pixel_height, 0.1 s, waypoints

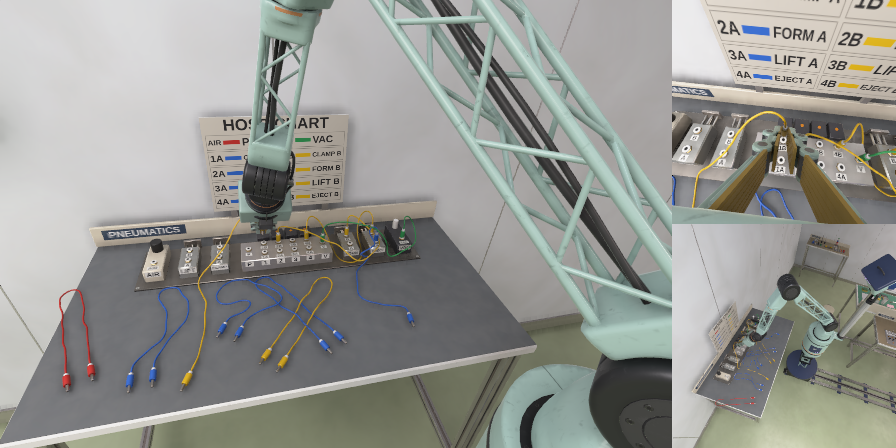R -181 593 851, -17 78 60, 97 5 22, 12. Base. Camera 721, 3 56 83, 100 -5 0

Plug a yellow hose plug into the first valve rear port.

R262230108505500497488 B500501500
